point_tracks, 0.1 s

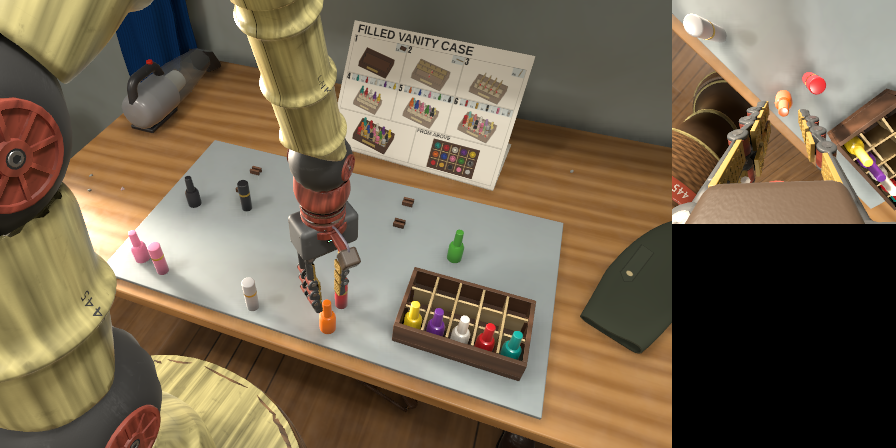R -16 109 864, 1 69 72, 88 -36 32, 36. Base. Camera 820, -1 -69 -72
0: (323.4, 240.6, 0.777)
1: (310.4, 295.7, 0.855)
2: (340.3, 282.2, 0.873)
base: (0.000, 0.000, 0.000)

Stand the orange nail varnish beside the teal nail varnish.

0: (323.1, 250.4, 0.795)
1: (310.4, 303.5, 0.872)
2: (339.7, 290.1, 0.891)
